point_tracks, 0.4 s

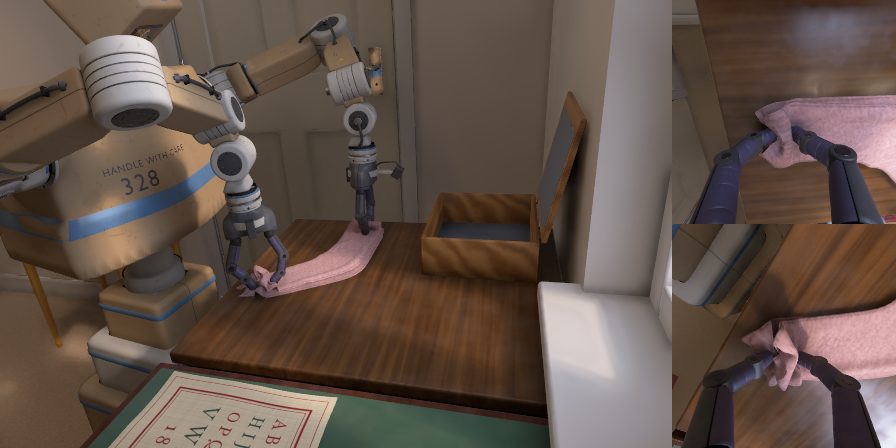R -135 103 915, 14 90 40, 96 -23 18, 24, tips 0 -20 146, 0 20 146. L 67 5 1092, 8 94 33, -31 34 -89, 11, tips 0 14 146, 0 -14 146. Base. Camera 457, -10 -91 -39
0: (247.8, 220.0, 0.866)
1: (249.9, 282.1, 0.911)
2: (273.3, 276.1, 0.919)
3: (0.000, -0.020, 0.146)
4: (0.000, 0.020, 0.146)
10: (362.5, 172.3, 1.052)
11: (363.8, 227.9, 1.078)
12: (367.5, 223.0, 1.106)
13: (0.000, 0.014, 0.146)
14: (0.000, -0.014, 0.146)
base: (0.000, 0.000, 0.000)

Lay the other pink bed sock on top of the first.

0: (251.4, 220.5, 0.868)
1: (256.4, 281.7, 0.914)
2: (273.6, 277.3, 0.919)
3: (0.000, -0.014, 0.147)
4: (0.000, 0.014, 0.147)
10: (361.8, 174.1, 1.047)
11: (363.7, 229.0, 1.078)
12: (366.1, 225.8, 1.096)
13: (0.000, 0.006, 0.146)
14: (0.000, -0.009, 0.147)
